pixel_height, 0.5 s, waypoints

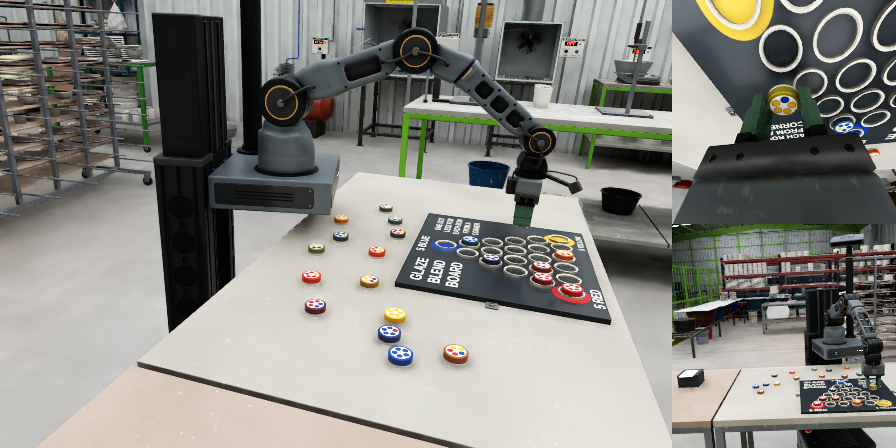R 461 399 1159, -1 100 0, -33 0 -94, 36. Base. Camera 464, 1 35 94, 100 -4 0

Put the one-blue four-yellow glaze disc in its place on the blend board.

R539224054500497499489 B500500500
